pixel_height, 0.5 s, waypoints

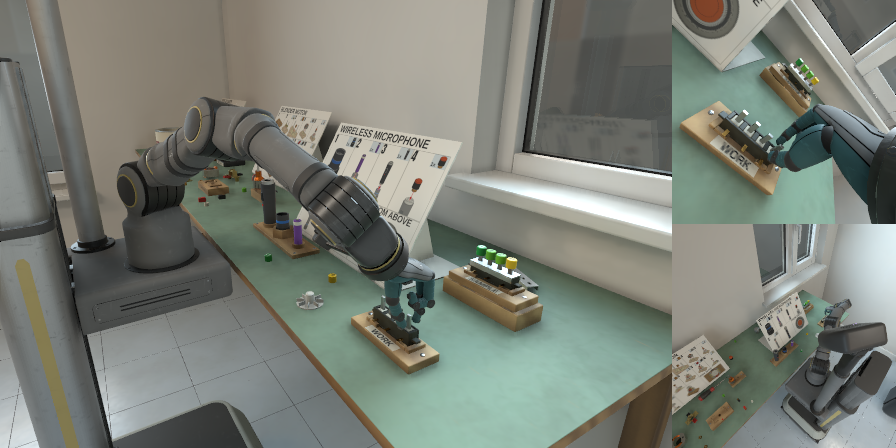R 101 323 521, 4 100 4, 87 -6 49, 5, tips 13 27 105, 13 52 106, 5 37 59. Base. Camera 379, 0 33 94, 100 1 0

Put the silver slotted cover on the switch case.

R403247135500505501507t500495500i500505500m500500502 B500500500
